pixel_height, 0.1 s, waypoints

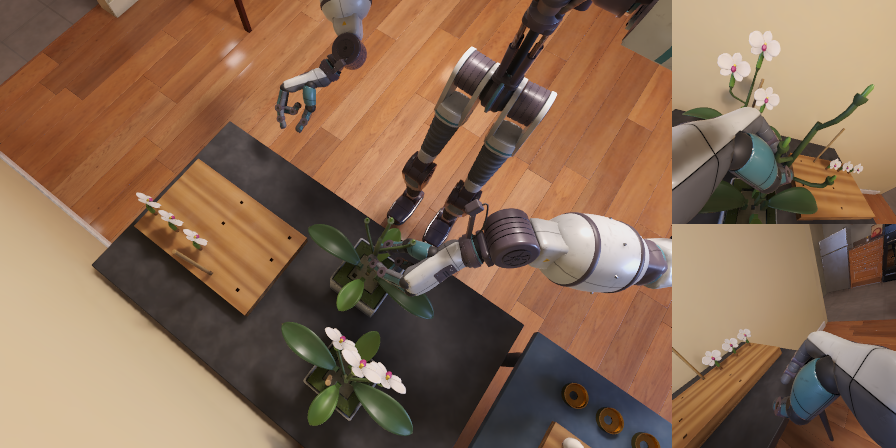R -127 1014 644, -22 62 -75, -96 0 28, 12, tips 21 35 153, 23 81 155, 9 54 93. L 88 812 206, -70 57 43, 48 -8 88, 0, tips 21 -45 153, 24 -71 155, 9 -56 78. Base. Camera 1147, 0 95 32, 100 0 0

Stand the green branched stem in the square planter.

R291123134500501499501t500500500i500500500m500499498 L377256320500500500500t503491497i502509497m500501501 B500500500
